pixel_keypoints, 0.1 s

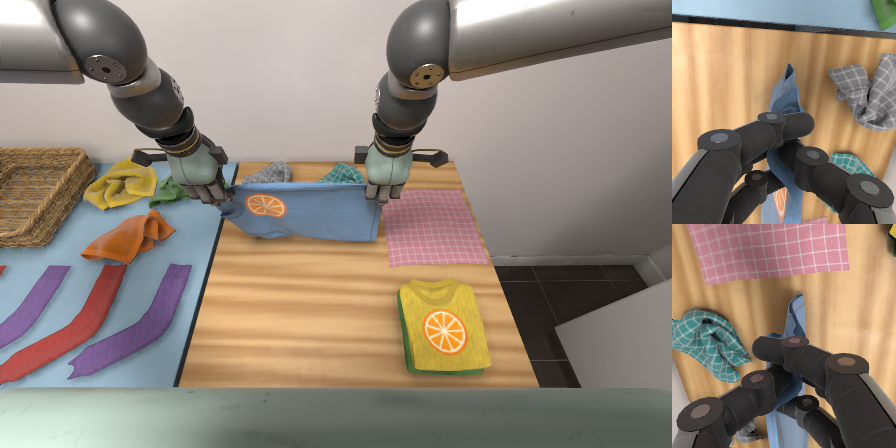R 89 -69 564, 0 40 92, -2 92 -40, 0, tips 0 -3 143, 23 -11 140, 0 13 149, -23 -4 143. L -240 -67 562, -1 41 91, 0 -91 41, 0, tips 0 5 143, 23 10 140, 0 -12 149, -23 1 144. Base. Head 0 54. Camera 1444, 0 -58 -82

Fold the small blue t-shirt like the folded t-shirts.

R552415510542458510542474505t500523484i500499500m500475490r500492496 L357415510385460508383473508t500477485i500500500m500523490r500511495 B500500500 E500500
